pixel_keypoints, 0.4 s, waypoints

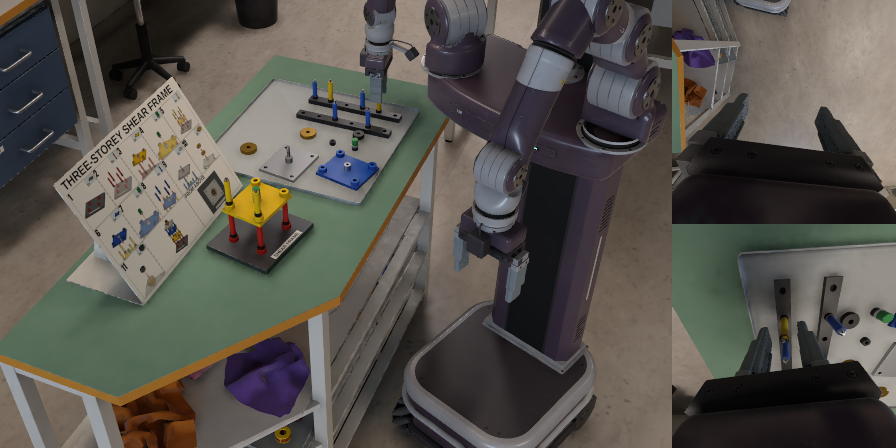R 108 -333 2207, 2 76 65, -27 63 -73, 38. L 248 87 1428, 2 76 65, 71 44 -55, 94. Base. Camera 2031, -2 -76 -65

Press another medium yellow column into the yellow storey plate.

R542248504544302504539319504 L656494500 B500500500
